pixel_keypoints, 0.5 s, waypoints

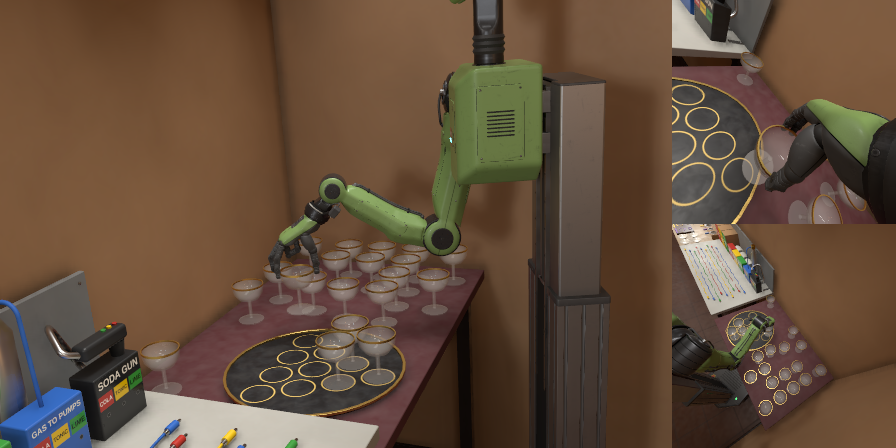R -96 115 1754, 8 96 28, -100 9 -3, 77, tips 14 1 125, 24 93 126, 6 94 125, -10 44 56. Base. Camera 774, -8 -96 -28

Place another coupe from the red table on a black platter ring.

R462532501483598501450603500t501515501i499493501m500491499r500500500 B500500500
